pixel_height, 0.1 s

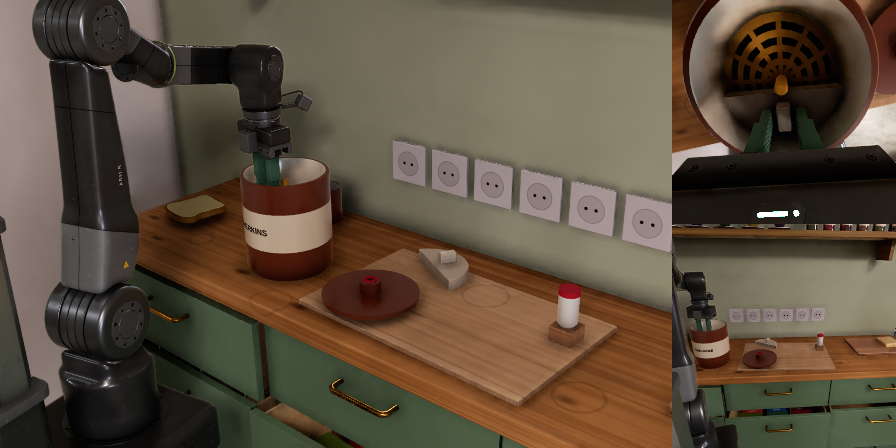R -148 548 1461, 1 100 0, 61 0 -80, 28. Camera 718, -2 40 92, 100 4 0

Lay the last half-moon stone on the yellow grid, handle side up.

R269171199501501499500
